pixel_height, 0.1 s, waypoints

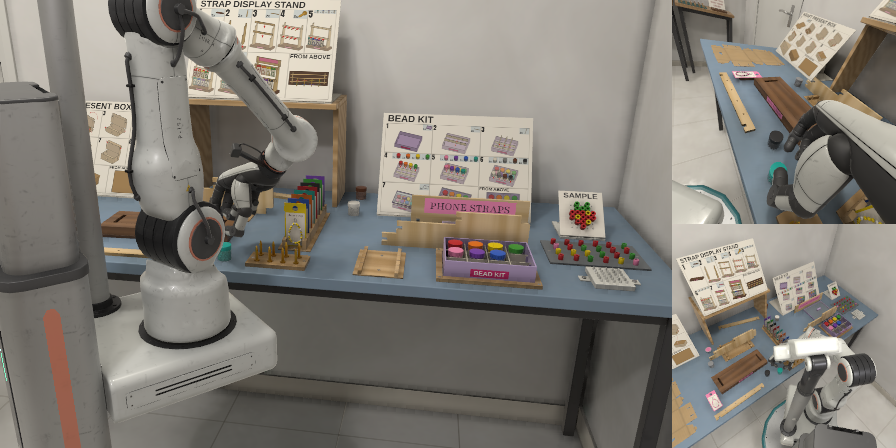R -250 476 1268, -29 94 -16, -57 -4 82, 16, tips 25 40 155, 24 93 156, 9 62 105, -14 57 94, -30 55 84. Base. Camera 543, 0 34 94, 100 -1 0

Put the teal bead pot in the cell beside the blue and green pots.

R222239049500500501501t500500500i500500500m500500500r500500500l500501499 B501500500
